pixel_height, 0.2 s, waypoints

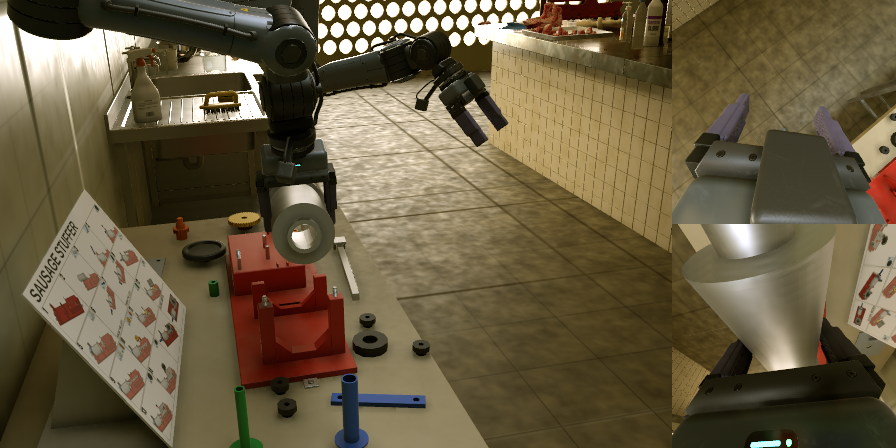R -72 381 999, 1 98 22, -99 4 -12, 88. L 307 355 1397, 57 77 -30, -57 10 -81, 94. Base. Camera 643, -1 37 93, 100 4 0

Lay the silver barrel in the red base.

R295234220510495504488 L489130288 B500500500
